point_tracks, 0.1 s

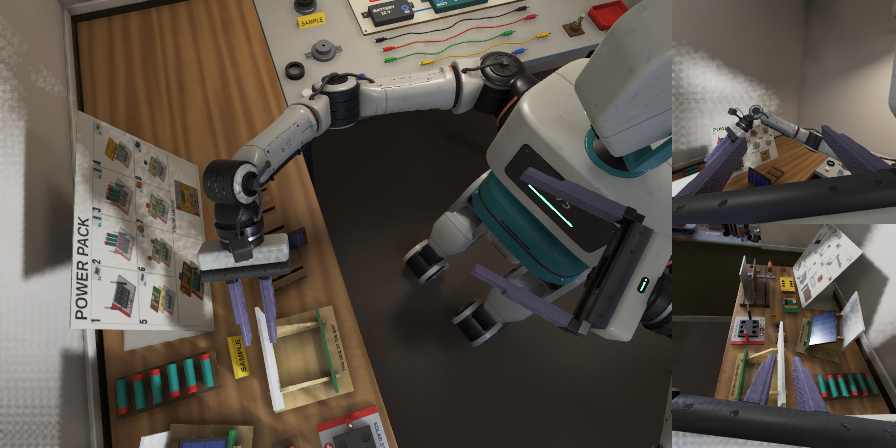R -125 180 654, 8 92 38, -99 11 -6, 30. L 214 0 499, -85 -48 22, 51 -85 11, 128. Base. Camera 895, 1 -39 -92
0: (246.9, 268.8, 0.608)
1: (274.0, 331.3, 0.655)
2: (243.3, 335.0, 0.653)
10: (602.6, 271.7, 0.474)
11: (533.6, 173.4, 0.508)
12: (479.1, 274.7, 0.491)
base: (0.000, 0.000, 0.000)

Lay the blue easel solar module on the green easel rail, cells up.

0: (262.3, 238.0, 0.609)
1: (276.1, 304.8, 0.658)
2: (246.2, 301.0, 0.660)
10: (602.8, 271.1, 0.473)
11: (533.6, 172.9, 0.508)
12: (479.3, 274.3, 0.491)
